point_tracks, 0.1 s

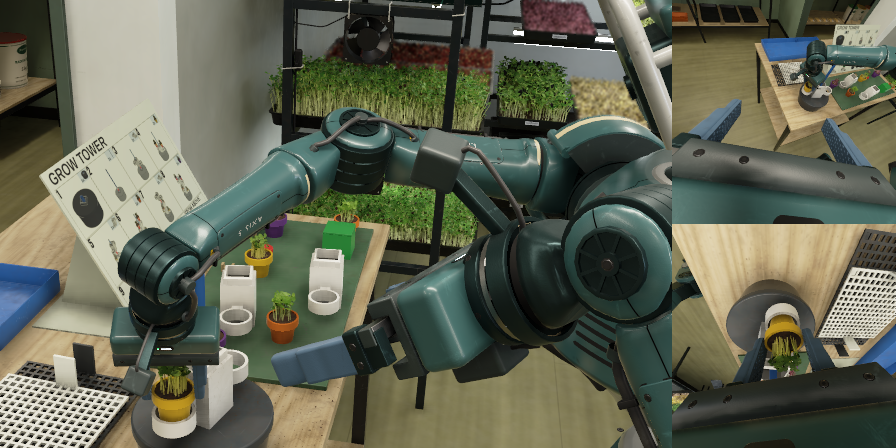R -187 187 989, -7 70 71, -100 0 -9, 49. L 12 70 569, -67 27 70, 63 -29 72, 110. Base. Camera 737, 4 -91 -41
0: (164.3, 321.3, 0.904)
1: (202.4, 385.4, 0.993)
2: (141.6, 386.4, 0.986)
10: (497.4, 289.3, 0.485)
11: (408.8, 293.9, 0.616)
12: (286.7, 369.3, 0.522)
base: (0.000, 0.000, 0.000)

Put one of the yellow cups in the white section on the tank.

0: (165.2, 331.5, 0.908)
1: (202.3, 394.5, 0.997)
2: (143.1, 395.4, 0.991)
